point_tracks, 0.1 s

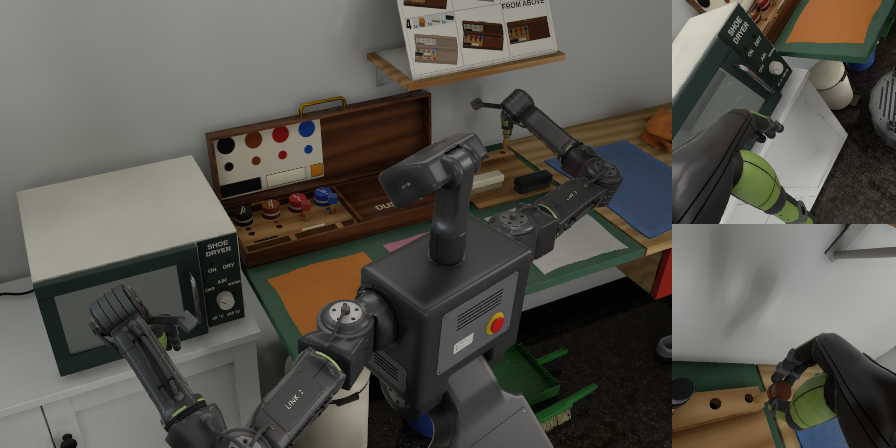R 476 -265 2036, 9 59 80, 21 -80 57, 16, tips 15 29 124, 24 58 125, 6 61 126, -10 42 56, -22 42 51. L -304 250 1288, 0 87 49, -11 49 -87, 96, tips 15 12 123, 21 -106 124, 4 -106 125, -13 -107 122, -28 -104 102. Base. Camera 1056, 0 -82 -57
0: (510.6, 96.4, 1.940)
1: (505.6, 132.5, 2.026)
2: (506.6, 123.3, 2.046)
3: (0.015, 0.029, 0.124)
4: (0.024, 0.058, 0.125)
5: (0.006, 0.061, 0.126)
6: (-0.010, 0.042, 0.056)
7: (-0.022, 0.042, 0.051)
10: (154.4, 309.5, 1.229)
11: (151.6, 387.4, 1.238)
12: (172.6, 344.1, 1.338)
13: (0.015, 0.012, 0.123)
14: (0.021, -0.106, 0.124)
15: (0.004, -0.106, 0.125)
16: (-0.013, -0.107, 0.122)
17: (-0.028, -0.104, 0.102)
base: (0.000, 0.000, 0.000)

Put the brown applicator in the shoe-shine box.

0: (508.2, 101.1, 1.903)
1: (502.5, 135.6, 1.994)
2: (502.5, 130.1, 2.006)
3: (0.016, 0.042, 0.121)
4: (0.023, 0.053, 0.123)
5: (0.006, 0.054, 0.123)
6: (-0.011, 0.042, 0.056)
7: (-0.021, 0.041, 0.051)
10: (154.2, 309.6, 1.229)
11: (151.6, 387.6, 1.238)
12: (172.6, 344.2, 1.338)
